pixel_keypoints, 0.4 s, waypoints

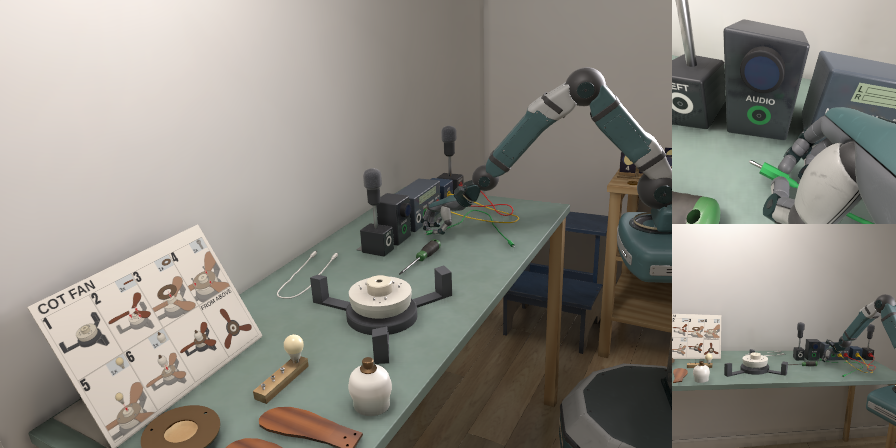R 289 32 1828, -31 95 5, -61 -24 76, 0, tips 18 35 106, 19 55 108, 6 44 67. Base. Camera 746, -10 -93 -37

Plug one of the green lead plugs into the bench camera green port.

R606448495t501507497i501493496m500500497 B500500500
